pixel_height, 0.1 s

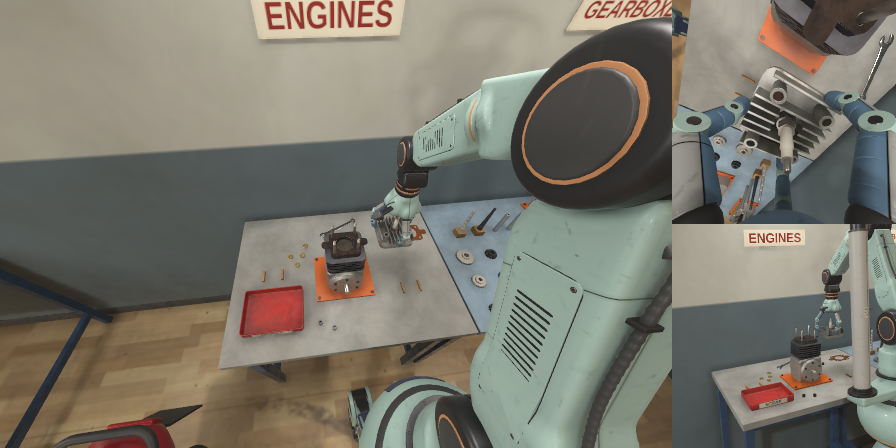R 174 520 418, 0 100 -1, -12 1 99, 96, tips 0 -49 147, 52 28 147, -52 28 147. Base. Head -8 50. Camera 744, 0 77 64, 100 0 0

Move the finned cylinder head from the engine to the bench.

R395237172501500499485t500523495i451483487m549483487 B500500500
